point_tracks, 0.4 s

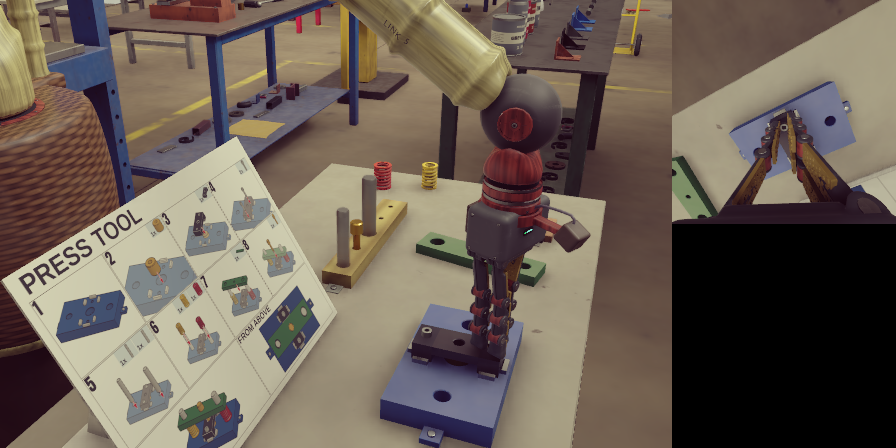R 194 134 828, 1 90 44, -73 30 -61, 11. Base. Camera 567, -1 -90 -44
0: (504.1, 246.2, 0.775)
1: (501.3, 327.8, 0.838)
2: (486.3, 338.1, 0.819)
base: (0.000, 0.000, 0.000)

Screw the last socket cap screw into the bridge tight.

0: (503.6, 246.0, 0.776)
1: (498.7, 327.1, 0.839)
2: (489.5, 338.1, 0.819)
